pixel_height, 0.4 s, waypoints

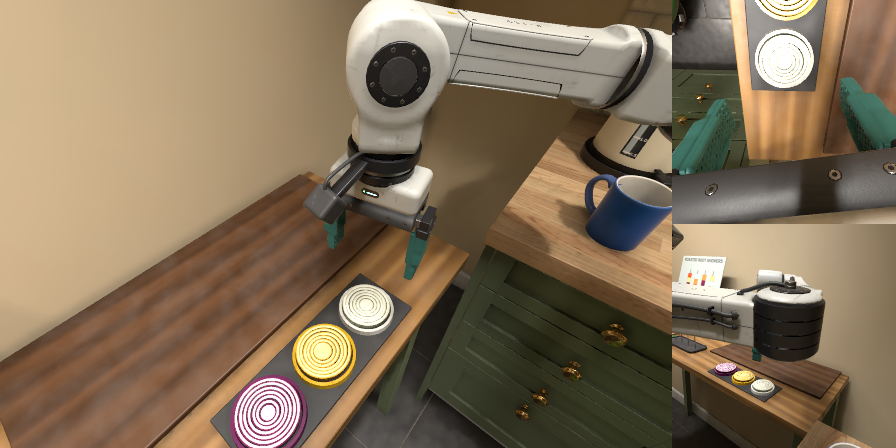R 46 310 279, 0 100 0, -88 0 48, 93. Base. Camera 458, 0 69 72, 100 0 0

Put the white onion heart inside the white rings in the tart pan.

done
